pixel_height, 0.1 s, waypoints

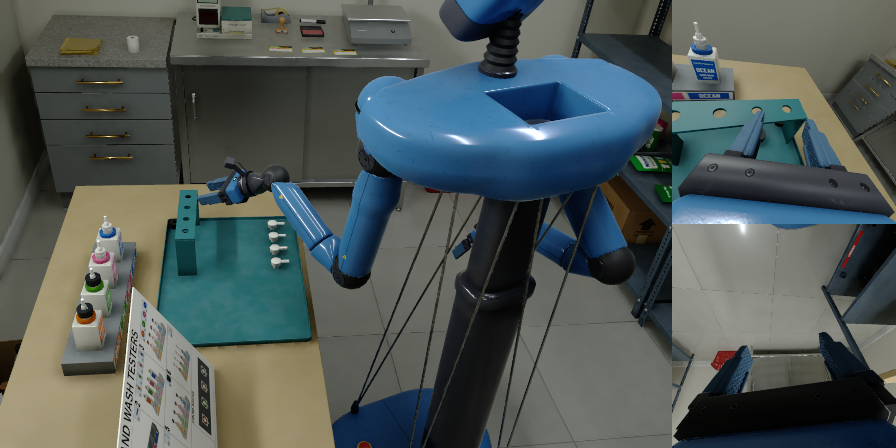R 479 1142 1510, -22 85 47, -90 0 -43, 94. L -290 999 1514, -86 43 27, 24 -11 96, 54. Base. Camera 1160, 4 58 81, 100 -7 0

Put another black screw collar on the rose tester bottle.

R470248018 L209203111504486474500 B500500500
